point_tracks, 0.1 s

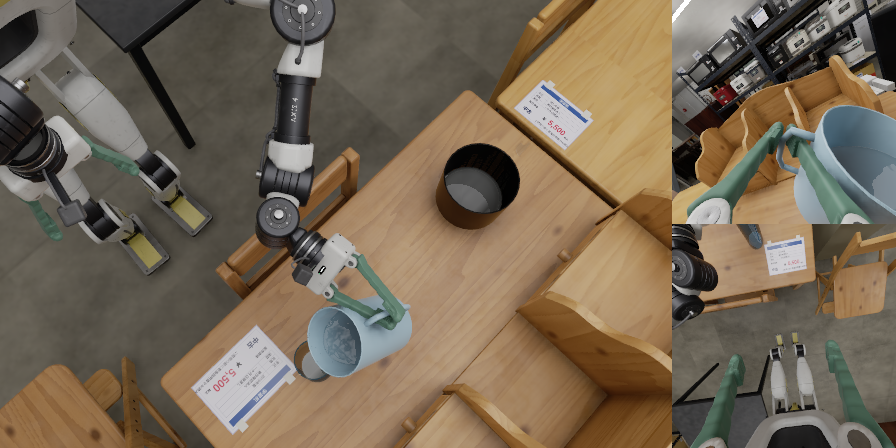R -353 -38 827, 0 29 96, -71 68 -20, 124. L 95 154 950, 78 62 -9, -51 71 49, 3. Camera 1278, -1 -29 -96
0: (49.8, 164.0, 0.713)
1: (128.9, 163.6, 0.842)
2: (49.2, 230.3, 0.813)
10: (335.8, 270.5, 0.960)
11: (388.6, 320.4, 0.956)
12: (396.5, 311.5, 0.944)

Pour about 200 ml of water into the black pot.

0: (49.0, 163.5, 0.712)
1: (128.3, 163.2, 0.842)
2: (48.6, 229.8, 0.813)
10: (335.3, 269.9, 0.958)
11: (388.7, 319.4, 0.953)
12: (395.6, 311.6, 0.943)
